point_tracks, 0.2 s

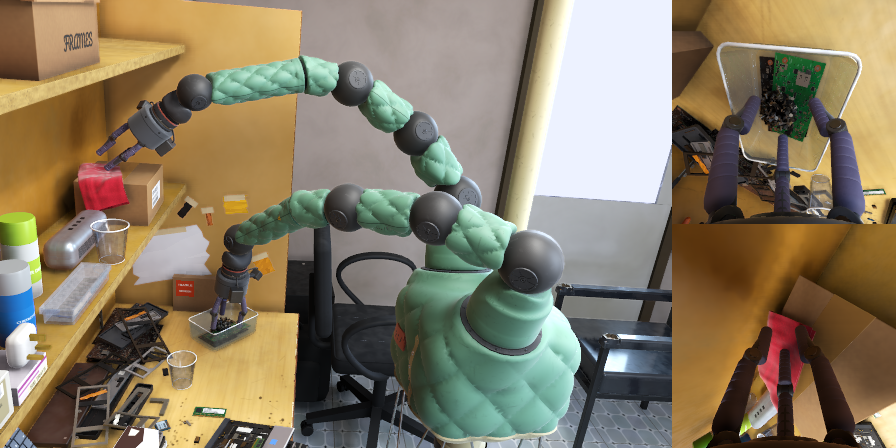R -495 -142 1263, -81 55 18, 26 7 96, 32. L -291 252 1515, -23 88 42, 96 27 -5, 63. Camera 829, 8 -93 -35
0: (150.1, 125.9, 1.242)
1: (100.8, 155.7, 1.238)
2: (116.1, 160.0, 1.289)
10: (231.1, 280.8, 1.465)
11: (239.3, 323.6, 1.513)
12: (209.0, 314.7, 1.517)

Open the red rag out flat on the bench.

0: (149.7, 126.3, 1.241)
1: (100.4, 156.1, 1.238)
2: (115.8, 160.5, 1.288)
10: (230.8, 280.3, 1.464)
11: (239.1, 323.1, 1.513)
12: (208.8, 314.3, 1.516)
